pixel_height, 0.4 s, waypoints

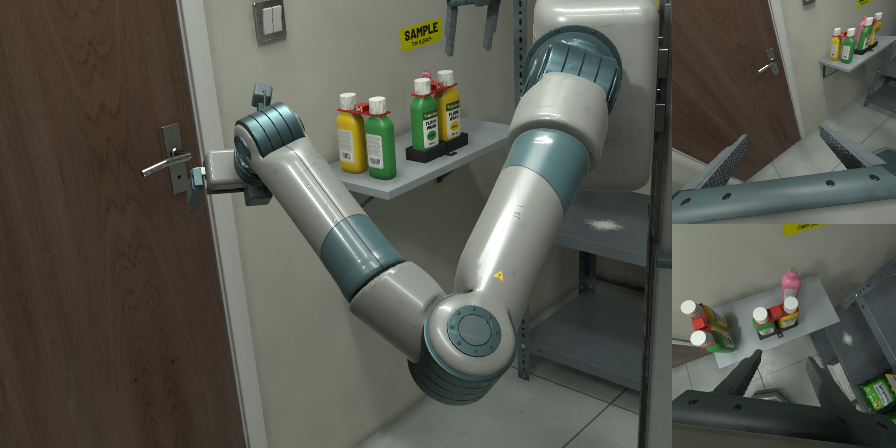R 265 400 1972, -9 94 33, 96 0 27, 81. L -183 442 1203, -30 58 76, 95 11 29, 128. Base. Camera 682, -3 38 93, 100 9 0

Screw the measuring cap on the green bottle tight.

done
